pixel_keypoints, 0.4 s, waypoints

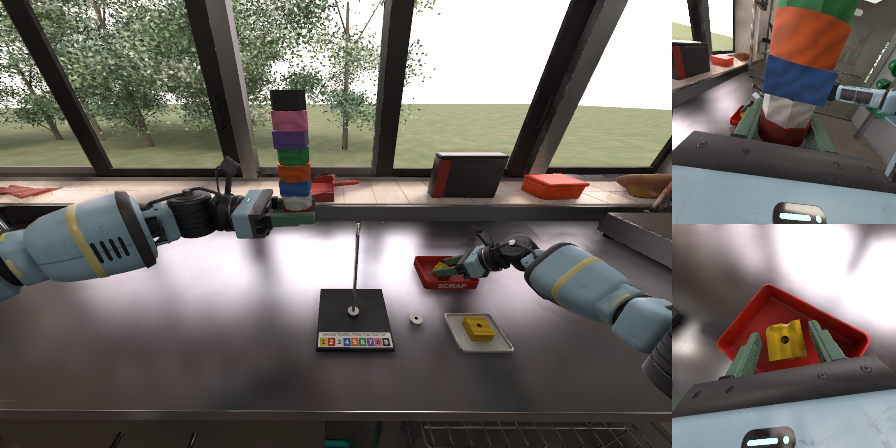R 342 136 710, -54 31 78, 70 -35 62, 65. L -51 -26 422, 100 -3 5, 6 51 -86, 51. Base. Camera 512, 0 -86 -50

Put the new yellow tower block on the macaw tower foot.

R664538416613568400620542428 L407481499471490509473467489
